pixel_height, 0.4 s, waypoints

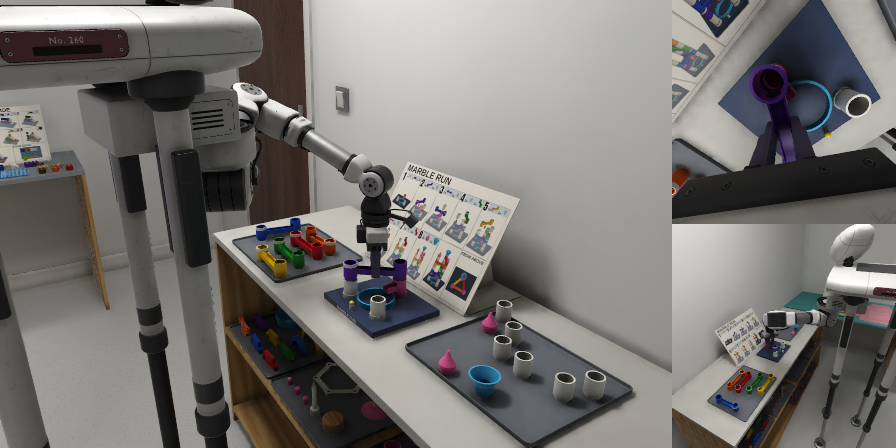R 86 575 1202, 0 100 0, 0 0 -100, 21. Base. Camera 662, -1 35 94, 100 2 0

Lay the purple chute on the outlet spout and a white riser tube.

R374272078500500500494 B500500500
